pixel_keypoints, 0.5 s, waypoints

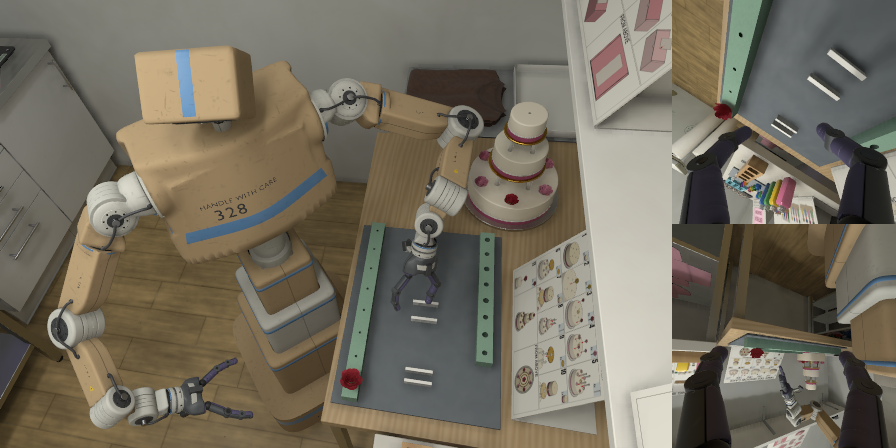R -244 414 1289, 86 -2 52, -37 -73 58, 126, tips 0 -74 146, 0 74 147. L 196 198 1286, -9 88 47, 91 -12 40, 76, tips 0 46 146, 0 -46 147. Base. Camera 1322, -11 -58 -81

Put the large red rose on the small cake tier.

R356755500t500500500i500500500 L549619463555686446518670478t500500500i500500500 B500500500
